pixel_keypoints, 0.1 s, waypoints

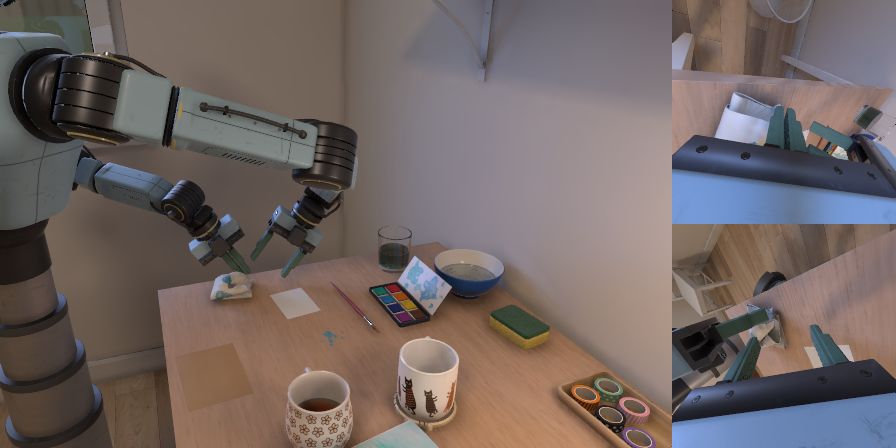R -146 88 1130, -59 78 19, 78 50 37, 70. L -211 104 1150, 51 72 46, 79 -61 9, 3. Camera 577, 0 -92 -39

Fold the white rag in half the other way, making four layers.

R465494500417543500450571500 L375511495413560499401573499
